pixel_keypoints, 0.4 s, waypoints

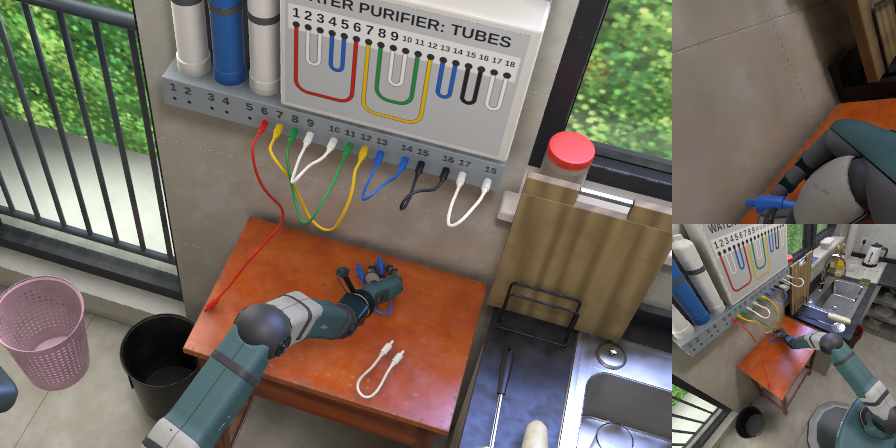R 106 101 2006, -7 -44 89, 100 1 8, 3, tips 15 33 125, 16 58 126, 6 45 64. Base. Camera 1649, 4 -63 -78

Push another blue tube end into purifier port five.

R550604499540563499547563499t501512497i502489496m500500500 B500500500
